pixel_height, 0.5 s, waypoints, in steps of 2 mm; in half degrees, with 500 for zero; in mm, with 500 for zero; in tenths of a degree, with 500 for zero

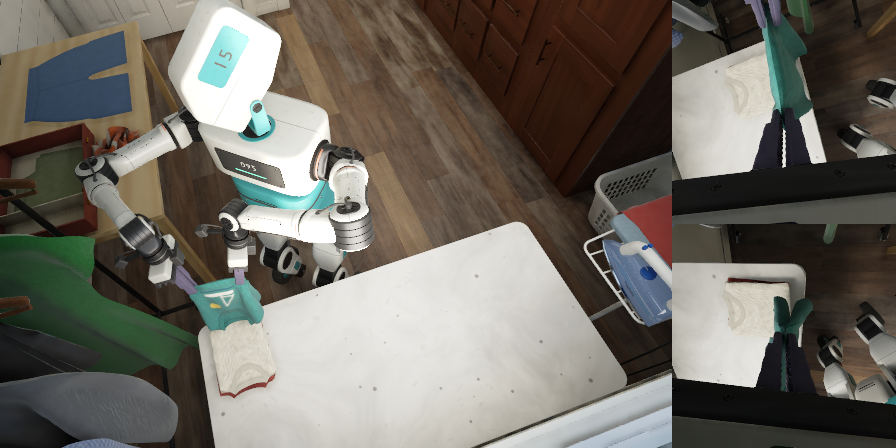R -481 1079 453, 17 98 -14, -17 16 97, 6. L -348 1079 477, -20 96 -20, -18 17 97, 5. Base. Camera 2115, -6 86 51, 100 7 0

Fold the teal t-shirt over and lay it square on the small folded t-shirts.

R191286518500500500501 L238277518500500500497 B518501545
